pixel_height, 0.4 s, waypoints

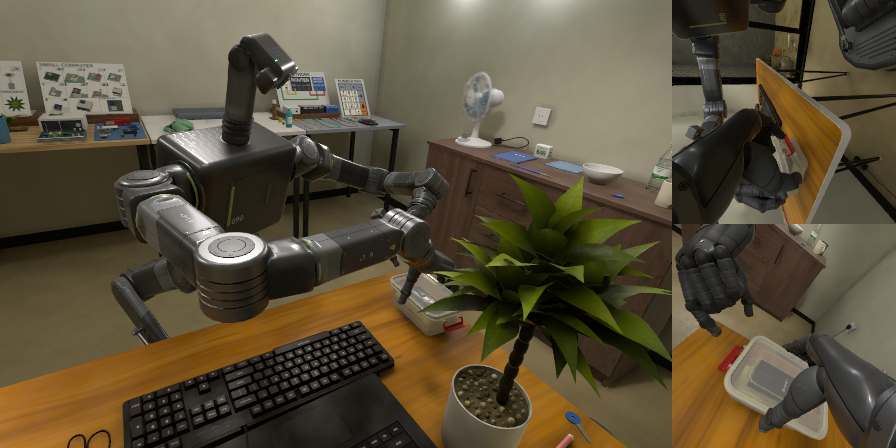R 223 469 657, 1 99 12, 87 -7 48, 96, tips 15 -14 122, 21 105 124, 3 100 126, -13 101 123, -28 93 108. L 210 467 782, 19 71 -68, 96 0 27, 37, tips 16 -11 124, 15 -83 126, 6 -44 75, -10 -40 66, -22 -39 60. Base. Camera 535, 2 43 90, 100 -6 0

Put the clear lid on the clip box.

R413280067500500500491t499530505i499489503m501484500r500497501l500499500 L395256052499501500499t500500500i500500500m500500500r500500500l500500500 B500500500
